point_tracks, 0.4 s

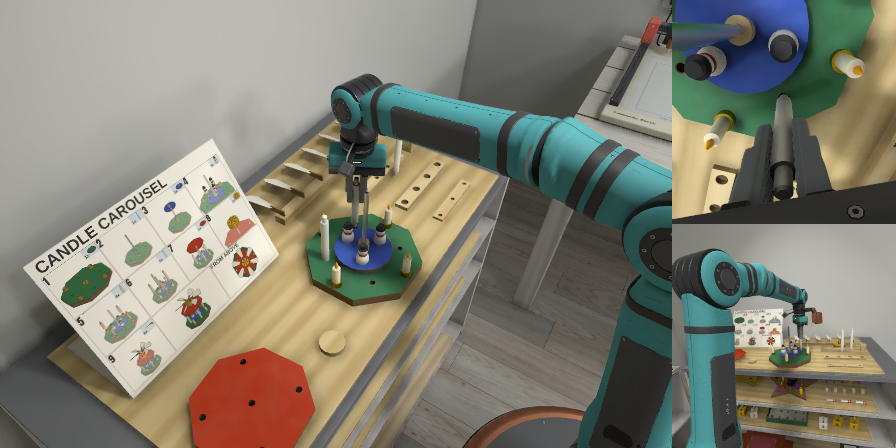R 42 -59 1080, 0 72 70, -100 -5 4, 14. Base. Camera 834, 0 -72 -70
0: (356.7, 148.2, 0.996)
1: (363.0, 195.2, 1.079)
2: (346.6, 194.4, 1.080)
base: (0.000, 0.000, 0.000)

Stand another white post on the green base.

0: (356.8, 153.3, 1.005)
1: (359.6, 199.4, 1.088)
2: (350.1, 199.0, 1.089)
